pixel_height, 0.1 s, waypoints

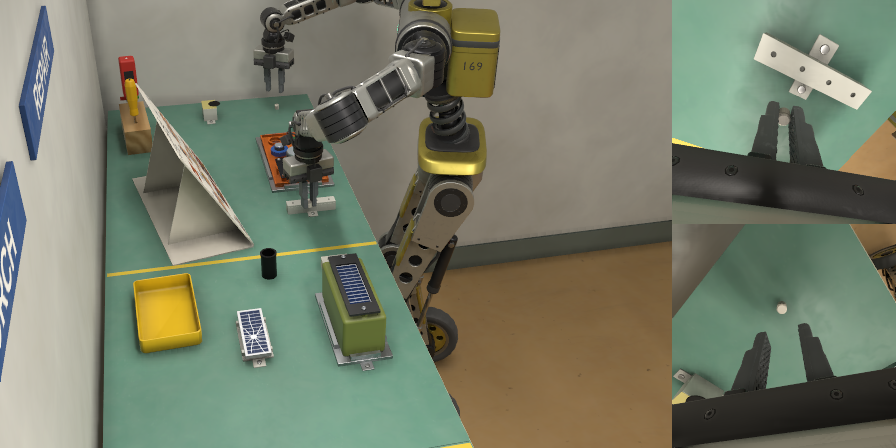R -176 1015 2317, 0 100 0, 95 0 -30, 30. L -57 1040 1700, 0 100 0, 90 0 43, 12. Base. Camera 1090, 0 54 84, 100 -1 0

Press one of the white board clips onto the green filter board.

R274086075500500500500 L308201050501500500488 B500500500
